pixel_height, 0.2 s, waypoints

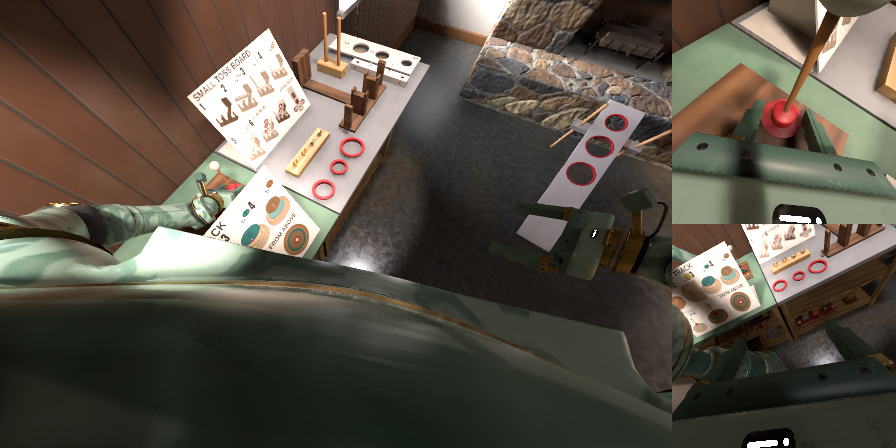R 339 403 168, -63 58 52, 67 7 74, 110. L -386 707 451, 5 61 79, 100 0 -6, 54. Base. Camera 736, 0 92 40, 100 0 0

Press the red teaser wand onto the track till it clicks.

R509226334 L231188029500500500467 B500500499
